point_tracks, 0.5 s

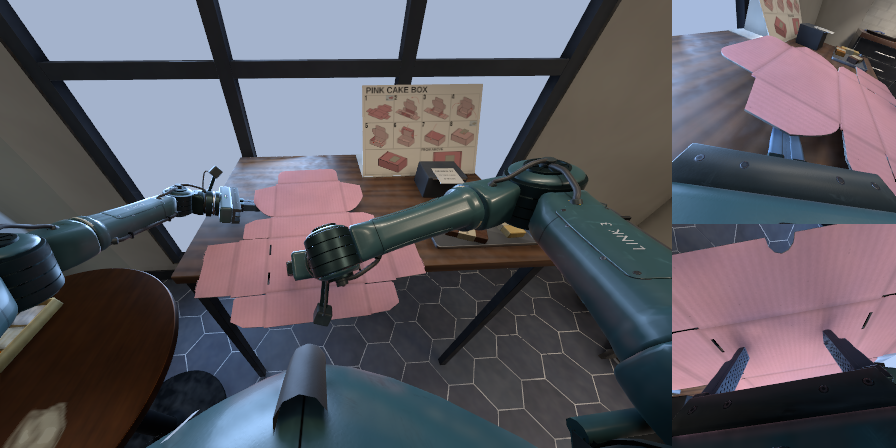R -33 94 489, -13 27 95, -98 13 -17, 104. L -204 -51 652, 86 2 50, 39 61 -69, 0. Base. Head -6 42. Camera 1261, 0 -74 -67
0: (324.9, 259.6, 0.374)
1: (347.3, 261.5, 0.500)
2: (291.3, 270.7, 0.478)
10: (218.6, 202.8, 0.591)
11: (265.6, 207.5, 0.645)
12: (264.4, 203.7, 0.659)
base: (0.000, 0.000, 0.000)
head: (-0.106, 0.732)

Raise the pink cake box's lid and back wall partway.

0: (337.9, 256.6, 0.411)
1: (348.8, 246.1, 0.543)
2: (298.5, 258.7, 0.511)
10: (218.4, 202.7, 0.591)
11: (265.5, 207.4, 0.644)
12: (264.3, 203.5, 0.658)
